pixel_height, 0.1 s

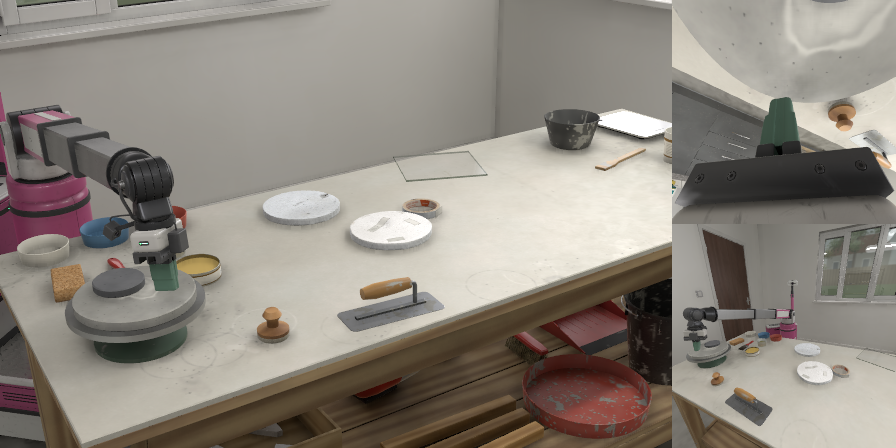R -320 680 1357, 9 99 -15, 27 12 95, 0. Camera 822, -2 39 92, 100 4 0

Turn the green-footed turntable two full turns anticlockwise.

R166284138500500500501
